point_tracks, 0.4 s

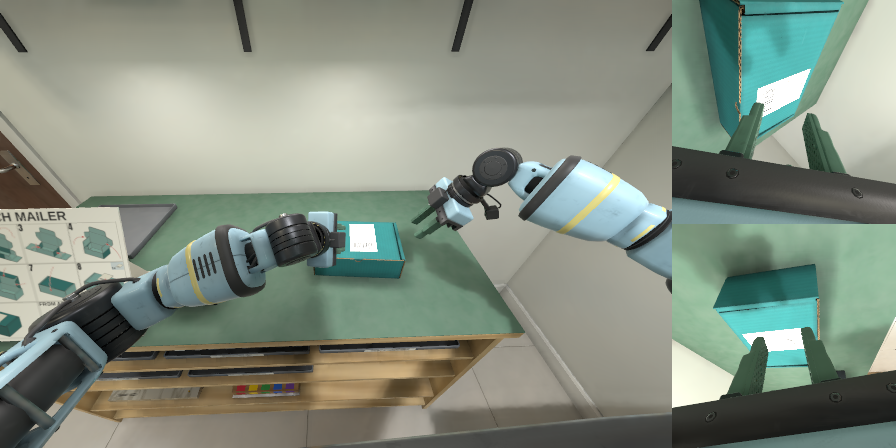R 209 7 568, -46 56 69, -5 76 -65, 36. L 10 36 558, 40 4 92, 3 -100 4, 42. Base. Head -4 40. Camera 1418, 0 -77 -64
0: (457.3, 195.6, 0.485)
1: (415.5, 217.6, 0.586)
2: (419.8, 234.8, 0.550)
10: (316.2, 238.4, 0.448)
11: (339.4, 225.0, 0.559)
12: (338.7, 249.9, 0.557)
base: (0.000, 0.000, 0.000)
head: (-0.072, 0.699)

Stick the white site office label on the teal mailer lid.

0: (479.8, 192.4, 0.458)
1: (430.8, 212.4, 0.567)
2: (439.0, 238.3, 0.515)
10: (266.6, 235.5, 0.416)
11: (301.8, 218.4, 0.528)
12: (300.6, 252.2, 0.525)
head: (-0.074, 0.699)
